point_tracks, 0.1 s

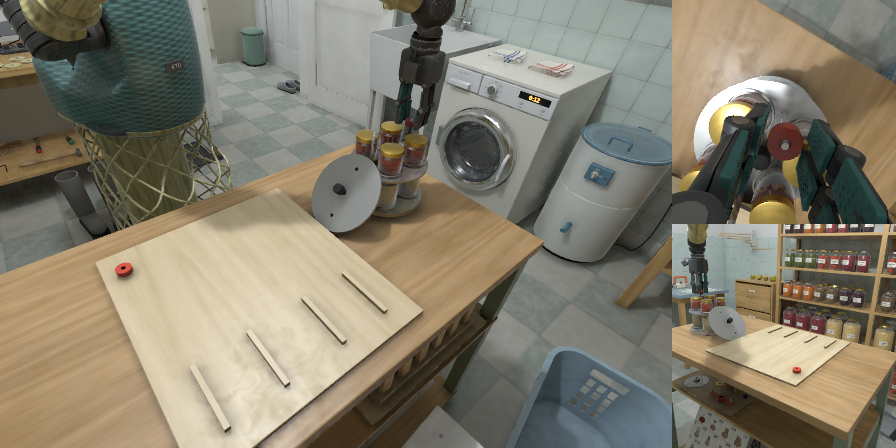R 180 -254 854, -3 75 66, 77 44 -46, 36. Base. Camera 565, 3 -76 -65
0: (420.7, 62.8, 0.775)
1: (401.0, 112.3, 0.867)
2: (421.6, 119.4, 0.841)
base: (0.000, 0.000, 0.000)

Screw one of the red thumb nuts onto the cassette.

0: (420.9, 64.3, 0.775)
1: (399.5, 115.3, 0.859)
2: (423.2, 118.8, 0.849)
